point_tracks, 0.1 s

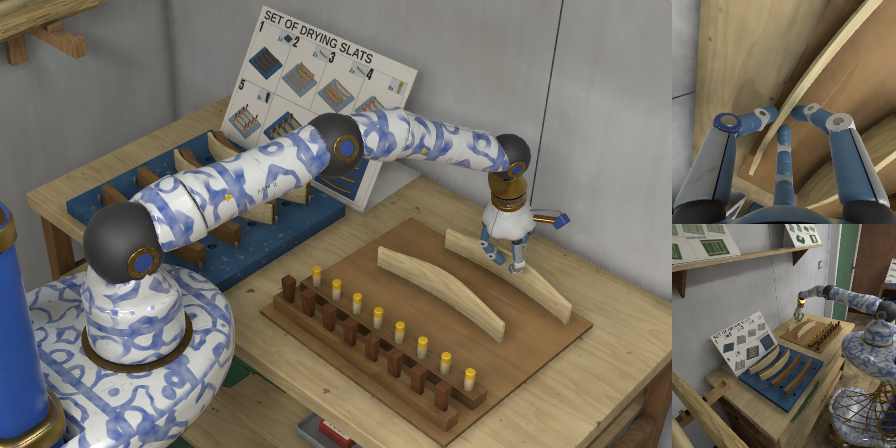R 313 63 1879, 13 69 71, -73 55 -40, 19, tips 0 -17 147, 16 9 146, -14 9 147. Base. Camera 1240, 2 -80 -60
0: (508.1, 211.4, 1.794)
1: (516.3, 251.8, 1.887)
2: (502.0, 263.9, 1.872)
3: (0.000, -0.017, 0.147)
4: (0.016, 0.009, 0.146)
5: (-0.014, 0.009, 0.147)
base: (0.000, 0.000, 0.000)

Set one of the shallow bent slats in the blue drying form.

0: (508.1, 211.5, 1.794)
1: (512.9, 254.7, 1.883)
2: (505.5, 261.0, 1.875)
3: (0.000, -0.012, 0.147)
4: (0.012, 0.007, 0.146)
5: (-0.009, 0.006, 0.147)
